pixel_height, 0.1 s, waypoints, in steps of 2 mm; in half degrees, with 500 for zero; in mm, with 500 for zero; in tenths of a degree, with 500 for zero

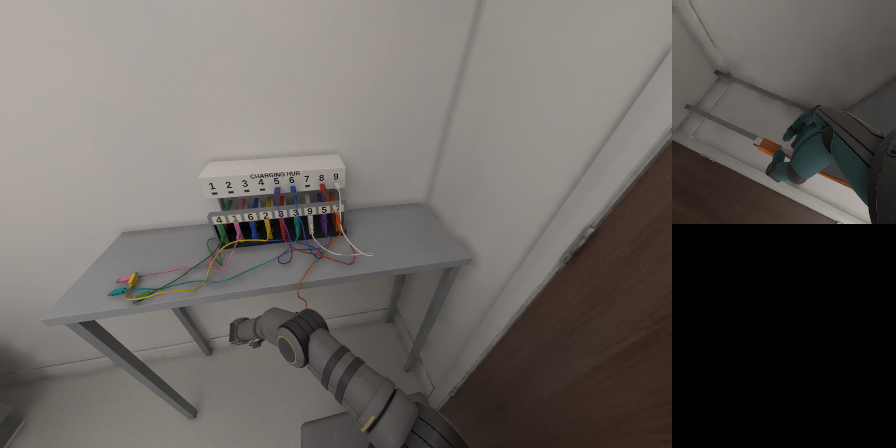R -95 748 402, 83 48 -28, 34 -4 94, 8, tips 14 24 89, 15 54 89, 5 36 61. Base. Camera 1344, 0 59 81, 100 0 0

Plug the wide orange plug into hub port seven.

R310333295500500500494t500501499i500498501m500500500 B500501500
